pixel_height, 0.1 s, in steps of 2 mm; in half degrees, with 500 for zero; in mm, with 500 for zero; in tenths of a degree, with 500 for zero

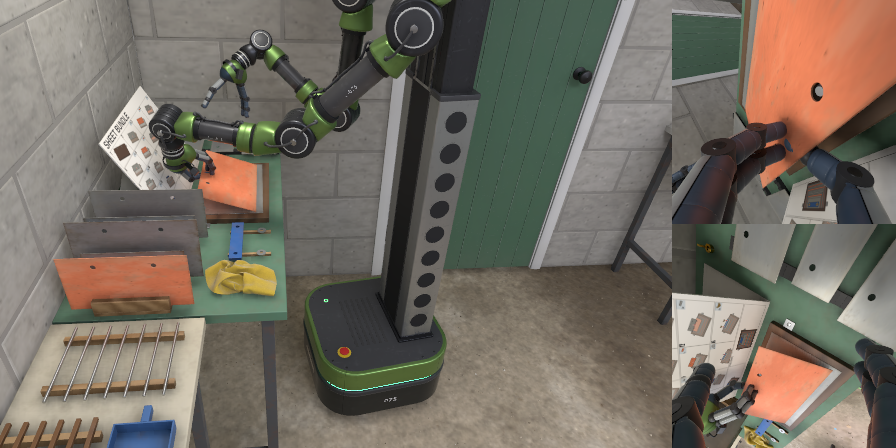R -333 598 1545, -24 92 -31, 75 37 54, 126, tips 0 -75 145, 12 74 146, -12 74 147. L -353 706 1307, 46 66 60, -62 72 -31, 0, tips 0 9 146, 12 -6 146, -12 -5 145. Base. Camera 1583, 3 56 83, 100 -5 0

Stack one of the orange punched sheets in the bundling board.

R225107493t500499500i500500500m500500499 L206172436500500499500t500467478i500526485m500522488 B500500500
